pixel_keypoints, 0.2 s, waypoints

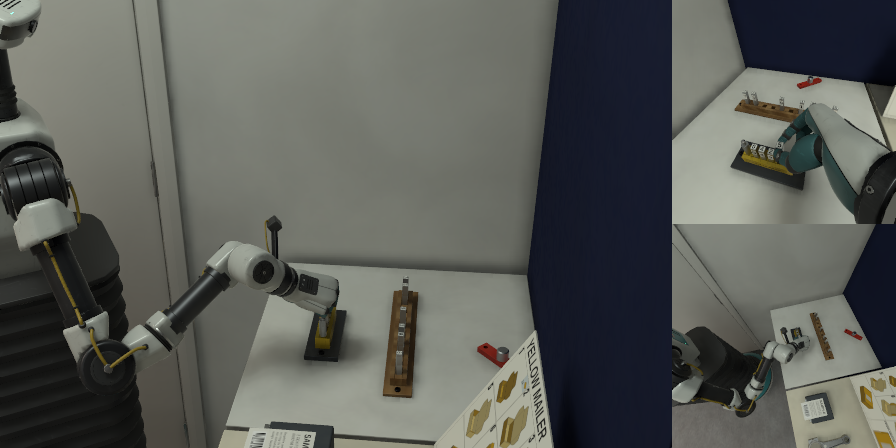R -25 155 1726, 10 43 90, 99 6 -14, 2, tips 15 34 124, 16 56 125, 6 45 63, -10 43 56, -22 42 51. Base. Camera 1081, -1 -88 -48

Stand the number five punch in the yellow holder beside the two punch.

R479582501482614501490615501t500508498i501492497m500500500r500500500l501499500 B500500500
